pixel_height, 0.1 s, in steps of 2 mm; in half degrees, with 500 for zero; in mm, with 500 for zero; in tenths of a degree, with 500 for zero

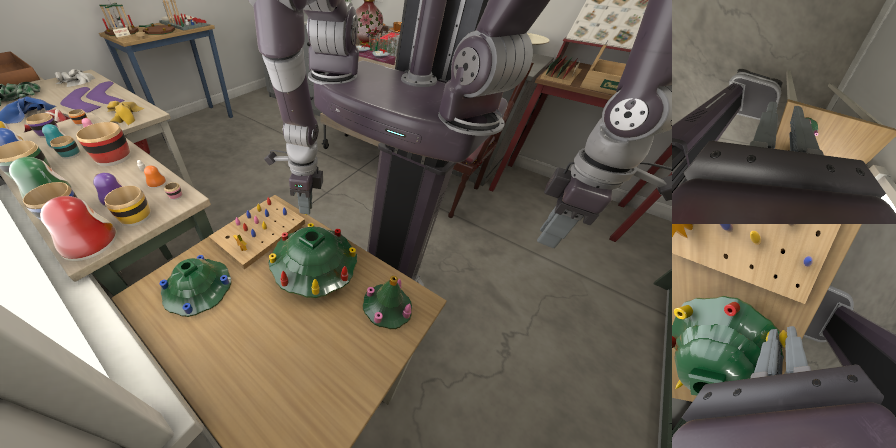R -76 541 613, -1 100 0, 16 0 99, 12. L 382 378 364, -1 100 1, -57 1 -82, 22. Base. Camera 1429, 1 70 71, 100 -1 0

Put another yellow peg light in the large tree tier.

R320214448500490499497 L550233525500500500500 B500500500
